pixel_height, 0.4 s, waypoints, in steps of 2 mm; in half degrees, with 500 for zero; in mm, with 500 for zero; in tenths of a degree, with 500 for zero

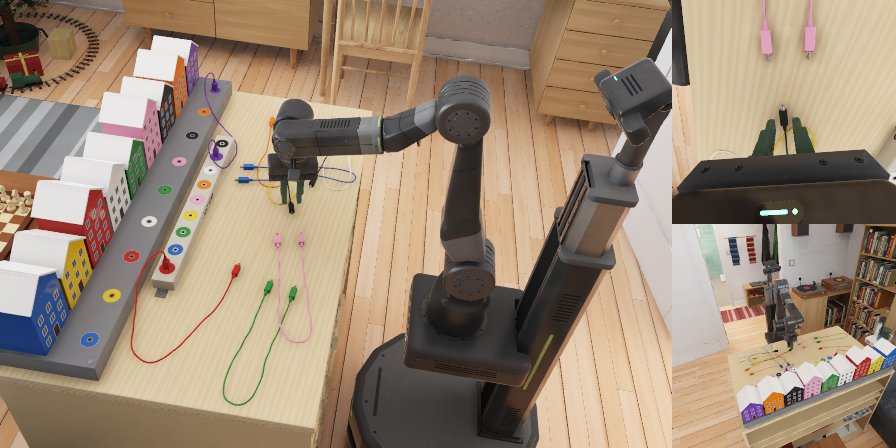R -28 1057 1155, 0 100 0, -99 0 -15, 24. Base. Camera 1962, 5 70 71, 100 -7 0

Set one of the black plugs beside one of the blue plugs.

R290204441 B500500500
